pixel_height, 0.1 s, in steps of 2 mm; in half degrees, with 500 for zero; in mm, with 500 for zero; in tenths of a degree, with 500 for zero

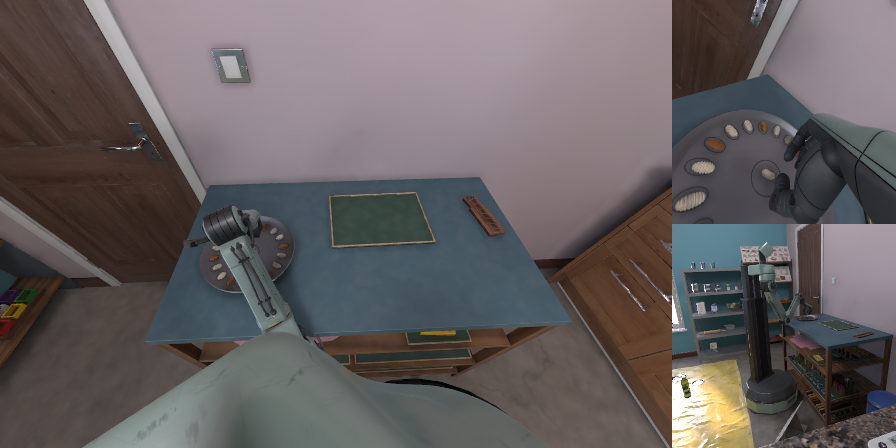R -268 632 454, 0 100 0, -16 0 99, 11, tips 22 35 128, 23 78 130, 8 52 90, -14 48 80. Base. Camera 1500, 0 76 65, 100 0 0

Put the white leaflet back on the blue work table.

R249240448500500500506t500494501i499505500m500500500r500500500 B500500500
